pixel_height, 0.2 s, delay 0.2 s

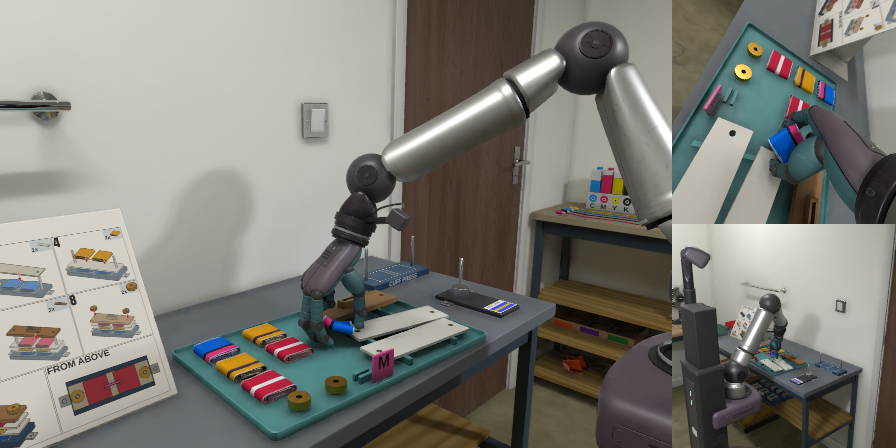R 9 329 756, 22 97 12, -85 25 -46, 44, tips 15 17 124, 23 76 126, 6 76 125, -10 41 66, -21 40 59. Base. Camera 355, 0 21 98, 100 0 0

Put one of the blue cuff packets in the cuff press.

R341322038504500491471t500513500i500481500m500482500r500500500l500499501 B500500500
